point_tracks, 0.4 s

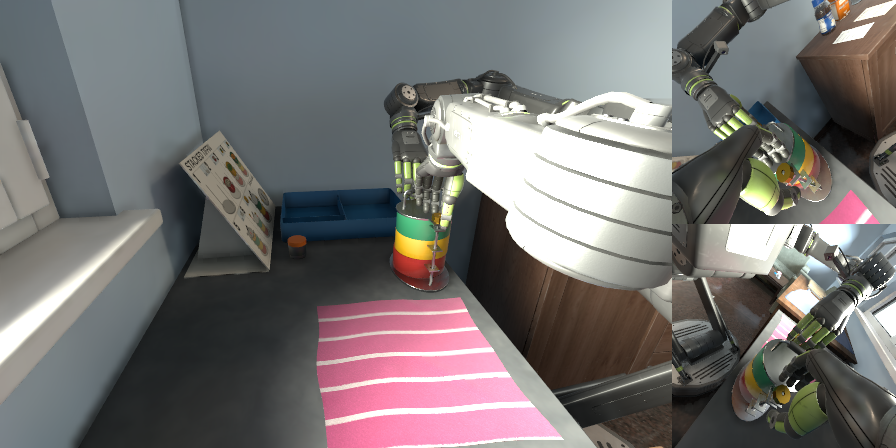R 184 -79 783, 2 92 38, 9 38 -92, 43, tips 16 18 124, 21 75 125, 4 75 125, -13 75 121, -28 77 110. L 207 -18 642, 2 90 44, -16 44 -88, 43, tips 15 -18 124, 21 -75 125, 4 -76 125, -13 -75 121, -28 -77 109. Base. Camera 420, -1 -91 -41
0: (416.9, 137.7, 0.737)
1: (409.0, 185.8, 0.812)
2: (417.0, 193.5, 0.754)
3: (0.016, 0.018, 0.124)
4: (0.021, 0.075, 0.125)
5: (0.004, 0.075, 0.125)
6: (-0.013, 0.075, 0.121)
7: (-0.028, 0.077, 0.110)
10: (450.0, 152.5, 0.589)
11: (443.9, 220.9, 0.614)
12: (439.8, 207.4, 0.670)
13: (0.015, -0.018, 0.124)
14: (0.021, -0.075, 0.125)
15: (0.004, -0.076, 0.125)
16: (-0.013, -0.075, 0.121)
17: (-0.028, -0.077, 0.109)
base: (0.000, 0.000, 0.000)

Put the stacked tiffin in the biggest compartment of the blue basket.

0: (417.7, 130.7, 0.730)
1: (409.7, 180.0, 0.804)
2: (417.8, 187.2, 0.747)
3: (0.015, 0.018, 0.125)
6: (-0.013, 0.076, 0.121)
7: (-0.028, 0.078, 0.109)
10: (450.2, 146.0, 0.582)
11: (444.4, 215.3, 0.608)
12: (439.7, 202.4, 0.662)
13: (0.015, -0.018, 0.125)
17: (-0.028, -0.078, 0.109)
